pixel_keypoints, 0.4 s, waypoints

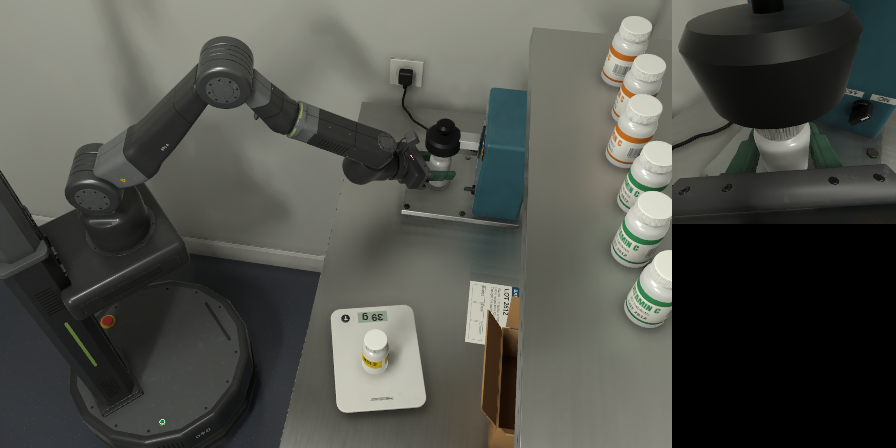R 253 -135 1604, 86 -2 51, 35 75 -57, 49. Camera 1278, -3 -60 -80

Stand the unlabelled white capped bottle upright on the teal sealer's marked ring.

R565415504600403502612430505
